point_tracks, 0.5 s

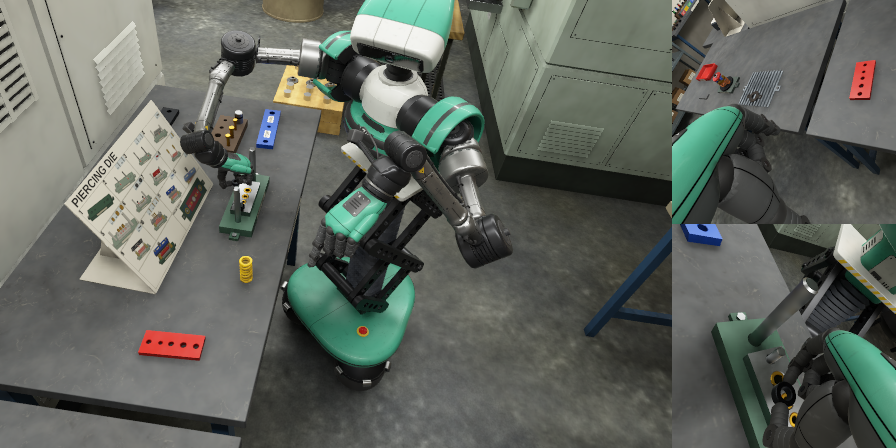R -283 -111 1370, -10 70 71, 82 -35 46, 10, tips 18 28 106, 18 63 108, 6 44 71, -10 40 63, -21 40 57. L 3 46 891, -11 70 71, 78 -38 50, 72, tips 15 12 123, 16 -105 124, 6 -43 75, -10 -40 66, -21 -39 60. Base. Camera 1849, 11 -70 -70
0: (233.9, 150.4, 1.285)
1: (230.9, 185.8, 1.363)
2: (240.6, 182.5, 1.377)
3: (0.018, 0.028, 0.106)
4: (0.018, 0.063, 0.108)
5: (0.006, 0.044, 0.071)
6: (-0.010, 0.040, 0.063)
7: (-0.021, 0.040, 0.057)
10: (344.4, 200.4, 0.806)
11: (355.1, 237.8, 0.914)
12: (316.8, 258.1, 0.868)
13: (0.015, 0.012, 0.123)
14: (0.016, -0.105, 0.124)
15: (0.006, -0.043, 0.075)
16: (-0.010, -0.040, 0.066)
17: (-0.021, -0.039, 0.060)
base: (0.000, 0.000, 0.000)

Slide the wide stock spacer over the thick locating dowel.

0: (244.8, 142.4, 1.306)
1: (241.3, 176.7, 1.388)
2: (251.2, 175.8, 1.395)
3: (0.018, 0.029, 0.106)
4: (0.018, 0.061, 0.107)
10: (344.4, 200.3, 0.806)
11: (355.0, 237.8, 0.914)
12: (316.8, 258.0, 0.868)
14: (0.016, -0.106, 0.124)
